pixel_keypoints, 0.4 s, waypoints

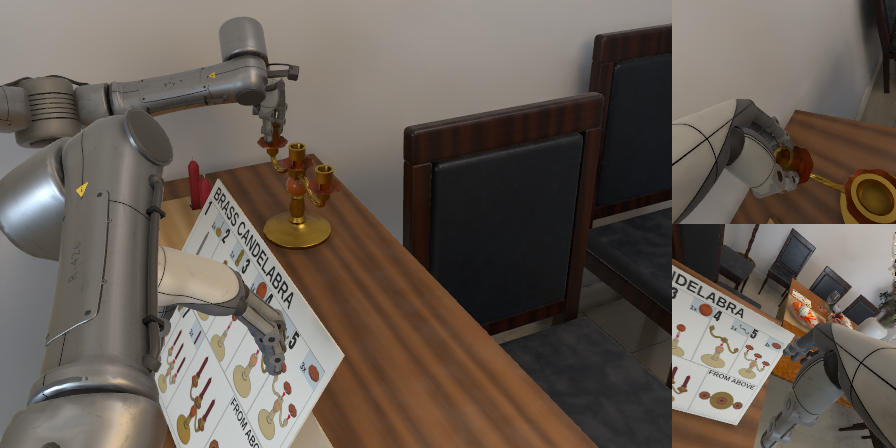R -128 133 758, -2 85 53, 97 -12 22, 104, tips 9 -10 133, 25 112 135, 7 113 135, -11 113 131. L -124 -181 1474, -1 85 53, -17 52 -84, 28, tips 15 -27 135, 26 -71 136, 7 -71 135, -11 -44 71. Base. Camera 806, 2 -85 -53

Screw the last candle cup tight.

R362550500 L434271500432364506439356495t501487497i499503499m500504498r500500497 B500500500
